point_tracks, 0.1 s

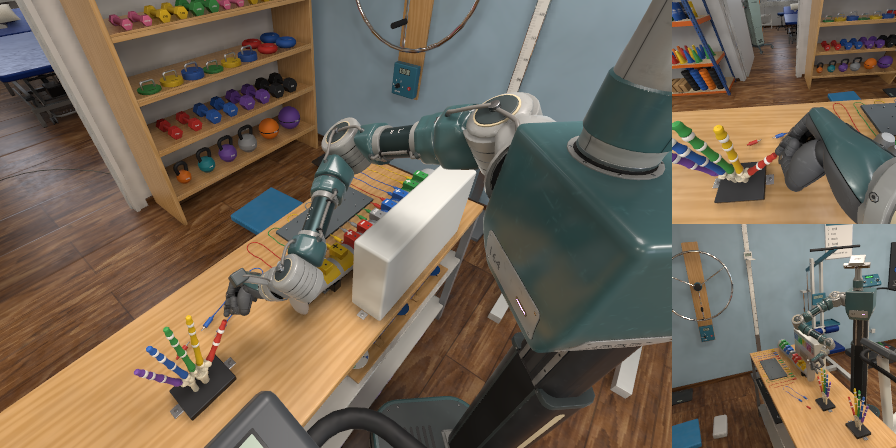R -232 189 731, -52 79 32, -49 -58 65, 0, tips 21 45 80, 18 46 123, 6 44 75, -10 40 66, -22 39 60. Base. Camera 1577, -1 -73 -68
0: (252.3, 269.0, 0.693)
1: (228.8, 314.3, 0.725)
2: (226.2, 307.4, 0.738)
3: (0.021, 0.045, 0.080)
4: (0.018, 0.046, 0.123)
5: (0.006, 0.044, 0.075)
6: (-0.010, 0.040, 0.066)
7: (-0.022, 0.039, 0.060)
base: (0.000, 0.000, 0.000)

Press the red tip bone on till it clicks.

0: (254.9, 272.8, 0.693)
1: (228.7, 315.4, 0.727)
2: (226.2, 308.1, 0.739)
3: (0.021, 0.045, 0.081)
4: (0.018, 0.048, 0.124)
5: (0.006, 0.043, 0.075)
